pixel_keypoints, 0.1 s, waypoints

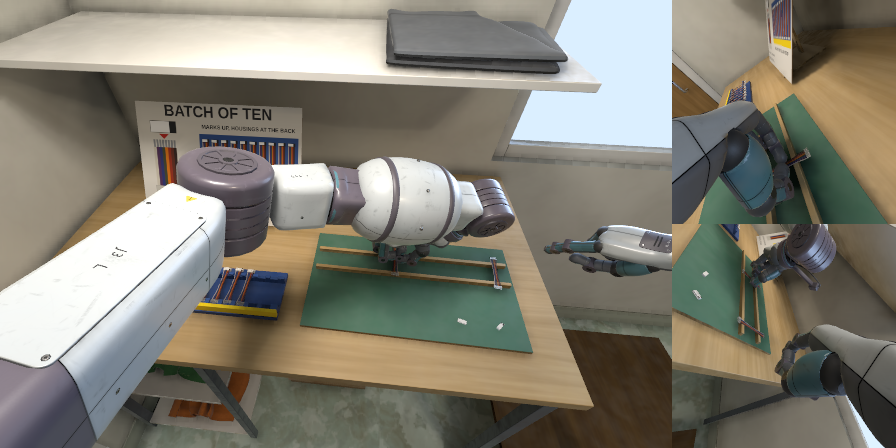R 532 81 676, 10 34 94, -80 -53 28, 0, tips 44 96 117, 40 136 150, 8 49 80. L 137 89 768, -9 68 73, 99 16 -3, 0, tips 24 -45 133, 28 -67 135, 9 -55 82. Base. Head 0 46. Camera 630, 0 -70 -72

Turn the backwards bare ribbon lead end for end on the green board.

R796533499t500501501i500500500m500500500 Lt500501500i500499500m500500501 B500500500 E501500
